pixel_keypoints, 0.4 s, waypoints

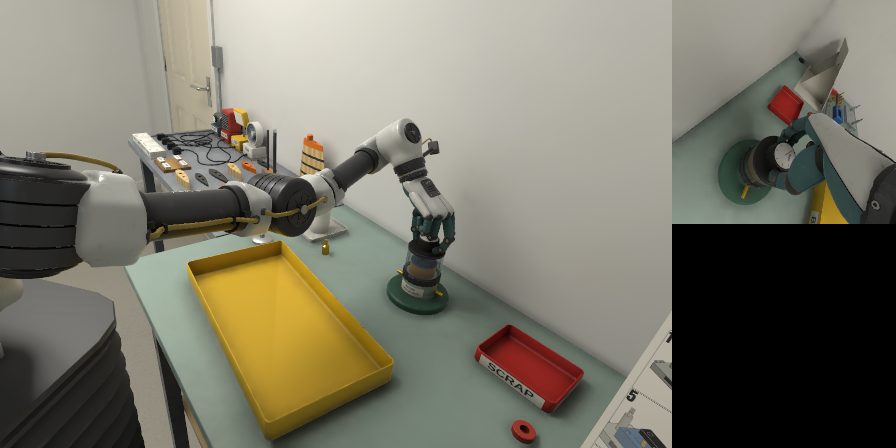R 197 37 836, -8 88 46, 67 39 -63, 40, tips 15 18 124, 24 74 126, 6 74 125, -10 41 66, -21 39 59. Base. Camera 552, 8 -88 -47

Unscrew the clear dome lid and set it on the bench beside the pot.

R602447501582518494598530508t502529492i499487497m500488496r500500496l501501497 B500500500
